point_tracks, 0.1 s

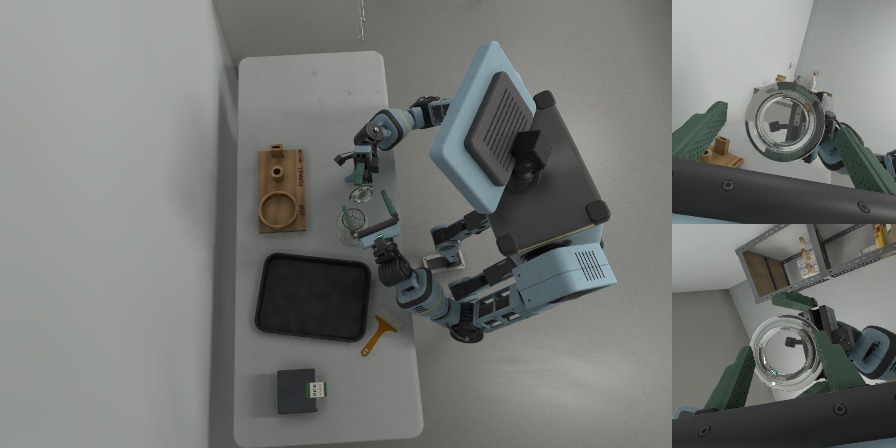R 67 -96 1376, -15 80 -58, 15 60 79, 59. L 79 -60 1358, -38 -91 17, 92 -37 10, 107. Base. Camera 1562, -1 -35 -94
0: (363.8, 157.9, 1.445)
1: (357.1, 179.6, 1.345)
2: (360.3, 197.9, 1.407)
10: (380.9, 240.8, 1.337)
11: (384.6, 192.9, 1.364)
12: (342.6, 209.5, 1.351)
base: (0.000, 0.000, 0.000)

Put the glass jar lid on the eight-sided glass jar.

0: (363.9, 157.9, 1.445)
1: (357.3, 180.8, 1.349)
2: (360.1, 196.8, 1.403)
10: (379.0, 236.3, 1.339)
11: (382.6, 188.6, 1.367)
12: (340.8, 205.1, 1.354)
